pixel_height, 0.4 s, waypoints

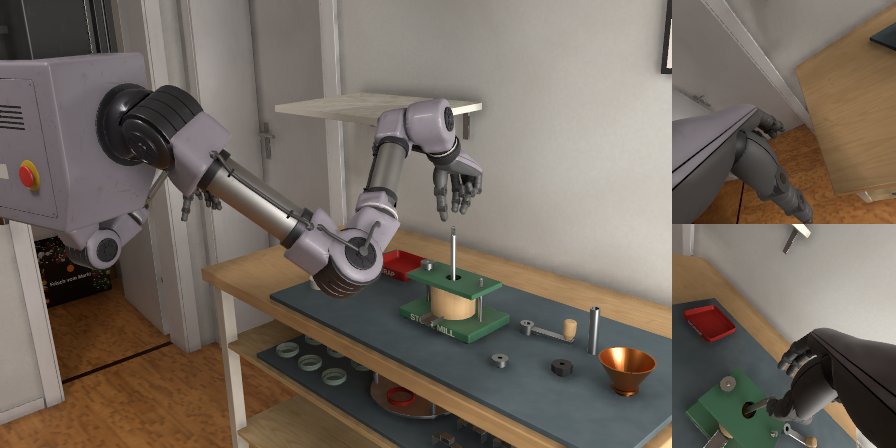R 212 391 1287, 0 100 0, 61 0 80, 43, tips 15 18 124, 23 76 126, 5 76 125, -11 40 66, -27 37 59. L -385 491 1715, 0 100 0, -57 0 -82, 96, tips 15 12 123, 26 -105 124, 5 -106 125, -16 -106 122, -40 -102 103. Base. Camera 641, -2 30 95, 100 5 0

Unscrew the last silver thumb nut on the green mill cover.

R430210239500530501501t500500500i500501500m500500500r500500499l500500500 L200210150500500500500 B500500500
